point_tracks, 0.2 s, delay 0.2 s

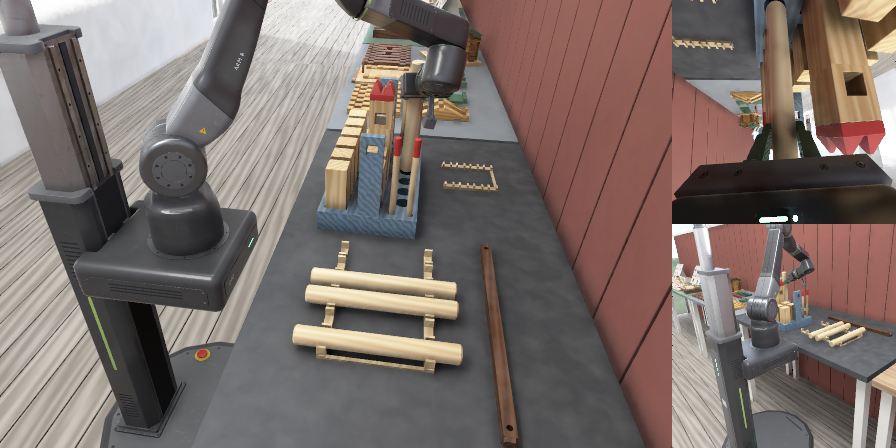R 192 -310 1139, -7 -7 100, -100 3 -7, 33. Base. Camera 1454, 1 -83 -56
0: (428.4, 82.2, 1.019)
1: (425.8, 93.5, 1.141)
2: (404.1, 93.7, 1.137)
base: (0.000, 0.000, 0.000)

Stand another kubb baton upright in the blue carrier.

0: (427.2, 90.4, 1.029)
1: (422.7, 100.7, 1.150)
2: (405.2, 100.9, 1.147)
